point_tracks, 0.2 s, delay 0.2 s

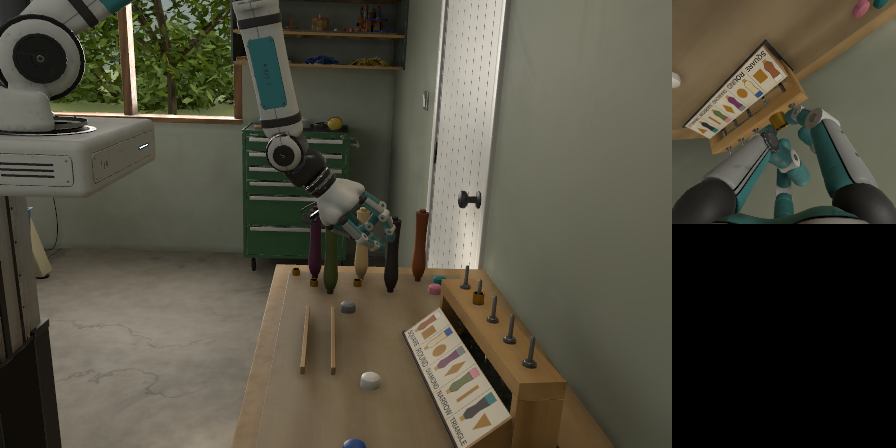R 85 33 1145, 70 68 21, 72 -68 -17, 38, tips 0 28 100, 16 -6 148, 16 22 146, -16 22 146, -16 -5 148. Base. Camera 1418, 3 -96 -27
0: (335.4, 197.4, 1.119)
1: (367.3, 249.7, 1.150)
2: (389.0, 229.7, 1.140)
3: (0.000, 0.028, 0.100)
4: (0.016, -0.006, 0.148)
5: (0.016, 0.022, 0.146)
6: (-0.016, 0.022, 0.146)
7: (-0.016, -0.005, 0.148)
base: (0.000, 0.000, 0.000)

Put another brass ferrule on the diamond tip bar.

0: (376.3, 198.9, 1.063)
1: (408.8, 254.7, 1.089)
2: (432.2, 234.3, 1.076)
4: (0.008, -0.006, 0.144)
5: (0.016, 0.021, 0.146)
6: (-0.016, 0.021, 0.146)
7: (-0.009, -0.004, 0.144)
